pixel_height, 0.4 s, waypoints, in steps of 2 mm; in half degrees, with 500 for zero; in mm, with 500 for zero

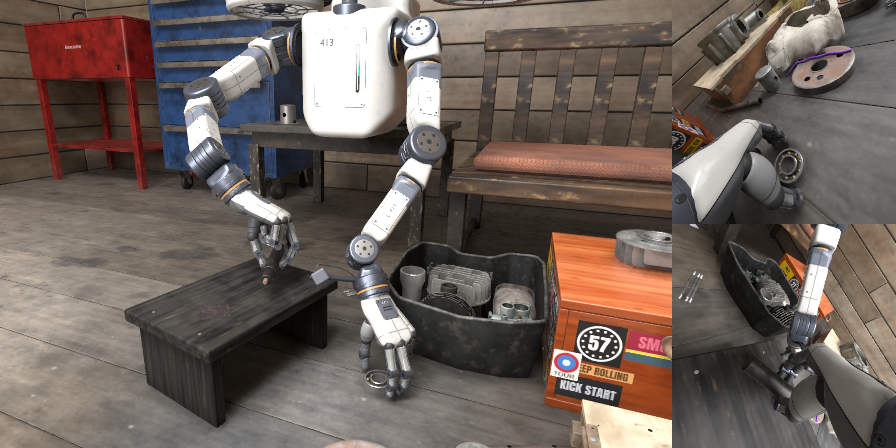R -117 299 773, 4 99 -16, 100 -5 -1, 20, tips 15 30 124, 24 65 125, 6 65 125, -10 41 57, -22 41 52. L 79 477 672, -7 100 -4, -53 0 85, 70, tips 15 -4 124, 24 -89 126, 6 -89 126, -10 -40 66, -22 -39 60. Camera 497, 0 28 96, 100 0 0

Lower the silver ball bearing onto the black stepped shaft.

R272257102500500500485t502526490i498488496m499487494r500502499l500501499 L378375010500500500500t500500500i500500500m500500500r500500500l500500500
